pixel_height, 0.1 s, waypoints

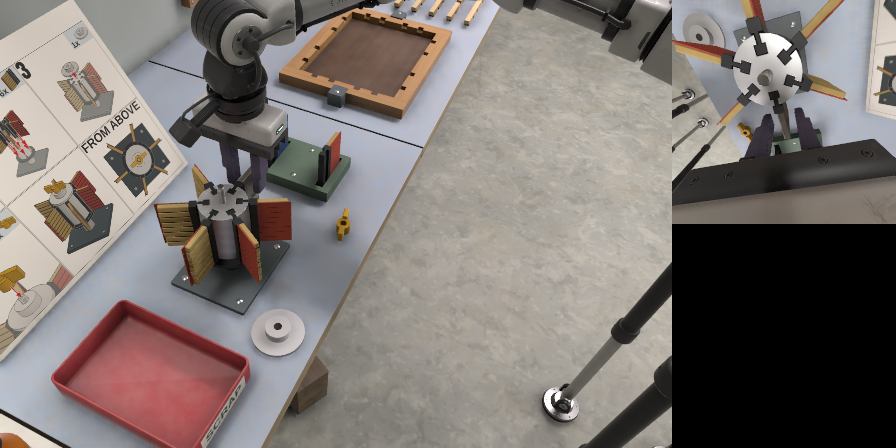R -101 528 554, 0 100 1, -91 0 42, 30. Camera 654, 3 74 67, 100 -4 0

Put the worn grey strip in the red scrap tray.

R246181120499501500500
